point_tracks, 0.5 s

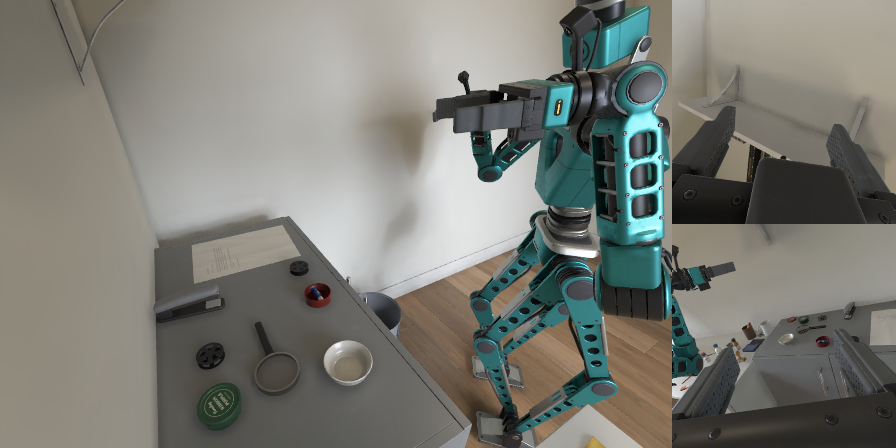R 337 -313 900, -62 45 -64, -76 -14 64, 94. L 160 -150 426, -99 9 13, -8 46 -88, 94. Camera 1327, -3 -88 -48
0: (467.1, 105.1, 0.977)
1: (473.1, 112.2, 0.864)
2: (433.5, 115.5, 0.937)
10: (547.6, 100.3, 0.410)
11: (464.5, 119.8, 0.376)
12: (443.0, 107.1, 0.476)

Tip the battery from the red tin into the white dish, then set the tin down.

0: (467.1, 105.0, 0.977)
1: (473.2, 112.2, 0.864)
2: (433.5, 115.5, 0.937)
10: (513.8, 125.8, 0.435)
11: (423.1, 140.6, 0.420)
12: (425.5, 144.3, 0.527)
